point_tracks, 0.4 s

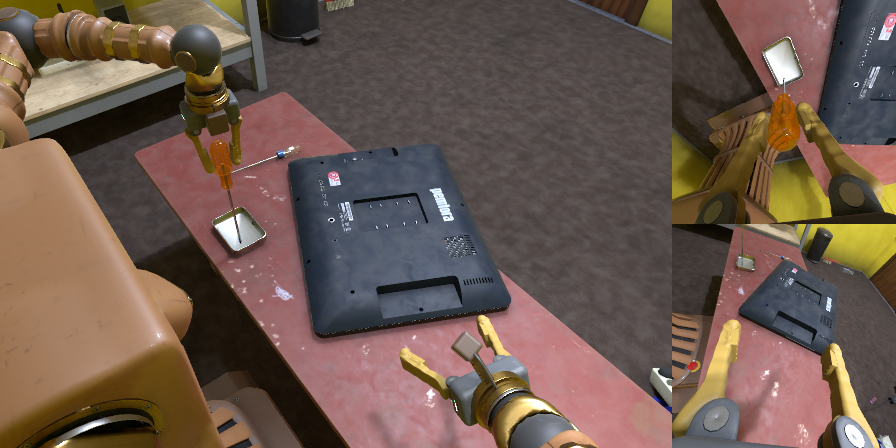R 148 160 700, -28 -30 91, 92 -34 17, 100. L -202 -115 930, 1 67 74, 90 -34 29, 31. Camera 846, -1 -68 -74
0: (496.8, 397.2, 0.591)
1: (405.6, 360.7, 0.690)
2: (485.6, 326.2, 0.711)
10: (207.3, 100.5, 0.841)
11: (234.3, 153.6, 0.937)
12: (206.4, 162.4, 0.922)

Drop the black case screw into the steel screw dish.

0: (496.8, 397.2, 0.591)
1: (405.6, 360.8, 0.690)
2: (485.5, 326.2, 0.711)
10: (209.6, 102.8, 0.839)
11: (233.9, 156.5, 0.933)
12: (211.1, 163.7, 0.921)
